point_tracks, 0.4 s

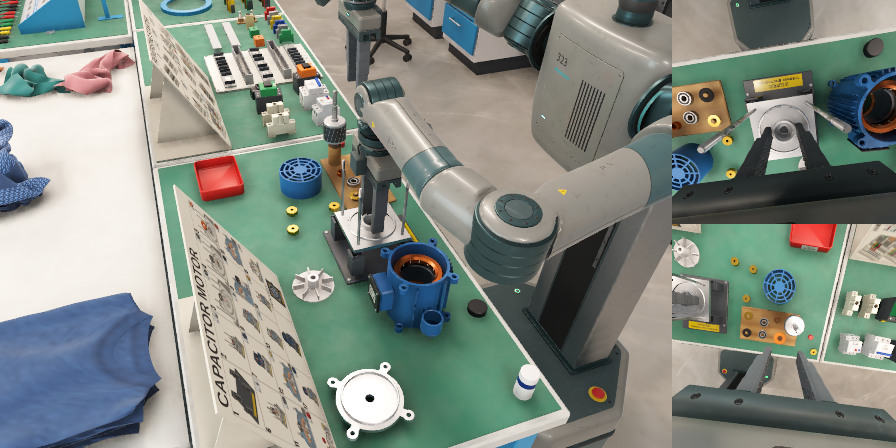R 47 -317 1227, 0 75 66, -32 -62 71, 46. L 72 -12 1096, 0 75 66, 32 63 -71, 44. Base. Camera 1621, 0 -75 -66
0: (357.5, 26.6, 1.148)
1: (361.2, 86.7, 1.204)
2: (350.9, 73.6, 1.251)
10: (374.5, 167.5, 1.017)
11: (377.3, 227.2, 1.073)
12: (365.6, 207.3, 1.119)
base: (0.000, 0.000, 0.000)

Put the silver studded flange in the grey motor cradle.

0: (357.6, 26.6, 1.148)
1: (361.3, 86.7, 1.204)
2: (351.0, 73.5, 1.251)
10: (374.3, 171.3, 1.024)
11: (376.1, 228.9, 1.084)
12: (366.5, 212.1, 1.122)
